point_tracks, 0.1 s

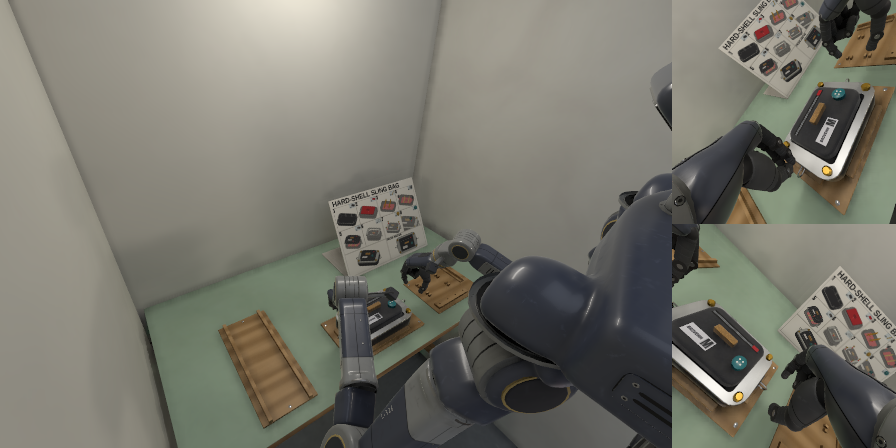R 242 190 1026, -2 85 53, -69 -40 60, 25, tips 15 19 124, 15 75 126, 6 44 74, -10 40 66, -22 39 60. L 32 260 912, -3 85 53, 7 53 -85, 0, tips 16 -43 123, 24 -51 125, 6 -50 125, -10 -41 60, -22 -40 55. Base. Camera 1623, 3 -85 -53
0: (418.5, 253.3, 0.962)
1: (418.5, 287.6, 1.013)
2: (406.5, 280.2, 1.040)
3: (0.015, 0.019, 0.124)
4: (0.015, 0.075, 0.126)
5: (0.006, 0.044, 0.074)
6: (-0.010, 0.040, 0.066)
7: (-0.022, 0.039, 0.060)
10: (348.8, 284.2, 0.849)
11: (346.9, 319.5, 0.903)
12: (346.2, 313.9, 0.920)
13: (0.016, -0.043, 0.123)
14: (0.024, -0.051, 0.125)
15: (0.006, -0.050, 0.125)
16: (-0.010, -0.041, 0.060)
17: (-0.022, -0.040, 0.055)
base: (0.000, 0.000, 0.000)

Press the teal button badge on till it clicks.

0: (434.7, 245.6, 0.985)
1: (433.7, 279.7, 1.034)
2: (422.1, 272.4, 1.063)
3: (0.015, 0.018, 0.124)
4: (0.015, 0.074, 0.125)
5: (0.006, 0.043, 0.073)
6: (-0.010, 0.041, 0.065)
7: (-0.021, 0.039, 0.060)
10: (368.7, 276.2, 0.886)
11: (365.7, 310.4, 0.941)
12: (364.7, 305.2, 0.958)
13: (0.016, -0.044, 0.122)
14: (0.023, -0.049, 0.124)
15: (0.006, -0.049, 0.124)
17: (-0.021, -0.040, 0.054)
